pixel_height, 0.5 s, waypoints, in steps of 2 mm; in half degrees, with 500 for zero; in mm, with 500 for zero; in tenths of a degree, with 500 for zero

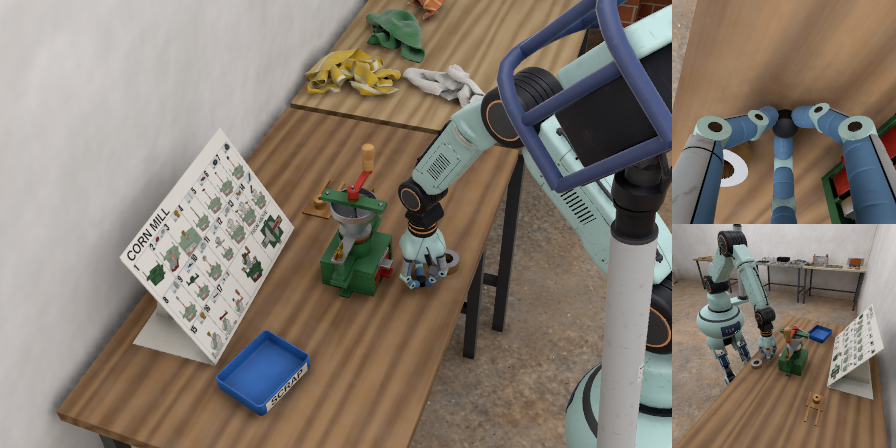R 112 1259 1190, 1 100 0, -93 0 37, 16, tips 0 -14 147, 14 8 146, -15 8 146. Base. Camera 2075, -4 67 74, 100 6 0

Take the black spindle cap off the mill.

R421275413500500500523t500483500i514508501m487508500
